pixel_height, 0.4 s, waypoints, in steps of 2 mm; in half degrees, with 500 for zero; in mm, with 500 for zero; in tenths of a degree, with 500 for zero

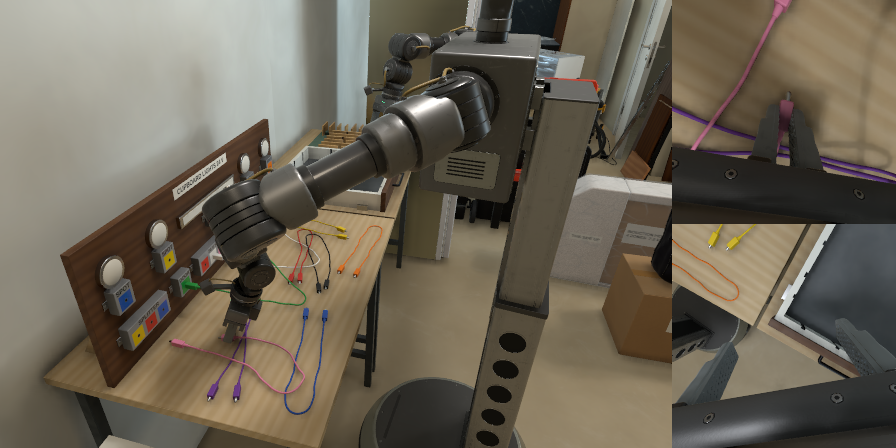R 152 470 1477, -23 97 -11, -45 -1 89, 101. L -251 734 784, -37 93 1, 3 0 100, 12. Base. Camera 1572, 0 49 87, 100 0 0

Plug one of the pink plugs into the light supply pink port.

R380133551 L239304461500503500488 B500500500
